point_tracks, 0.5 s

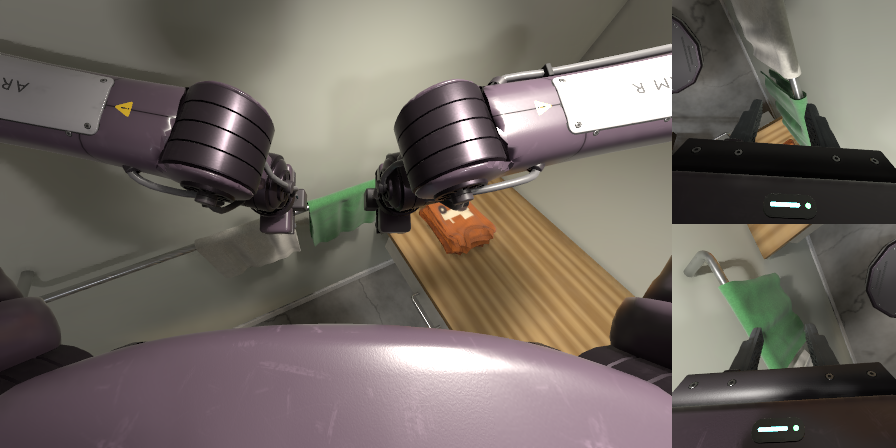R 94 -29 471, 0 12 99, 0 99 -12, 50. L -95 -28 471, 0 12 99, 0 -99 12, 50. Base. Head 0 58. Camera 1236, 0 -53 -85
0: (394.5, 195.4, 0.352)
1: (379.2, 192.8, 0.475)
2: (379.9, 225.6, 0.467)
10: (274.1, 196.1, 0.352)
11: (290.1, 193.3, 0.475)
12: (289.3, 226.3, 0.467)
base: (0.000, 0.000, 0.000)
head: (0.001, 1.012)

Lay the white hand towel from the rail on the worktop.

0: (394.6, 195.4, 0.352)
1: (379.2, 192.8, 0.475)
2: (379.9, 225.6, 0.467)
10: (274.2, 196.1, 0.352)
11: (290.1, 193.3, 0.475)
12: (289.3, 226.3, 0.467)
base: (-0.006, 0.036, 0.238)
